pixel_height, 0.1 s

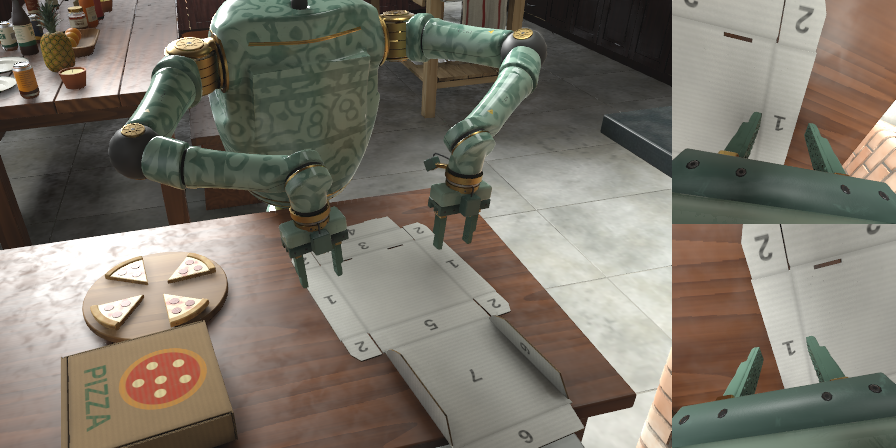R -49 667 904, 8 100 5, 92 -10 39, 57. L 213 668 1012, -8 100 -2, 92 8 38, 57. Base. Camera 718, -2 53 85, 100 3 0

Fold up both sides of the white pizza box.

R320272052 L452238050500500500499 B500500500
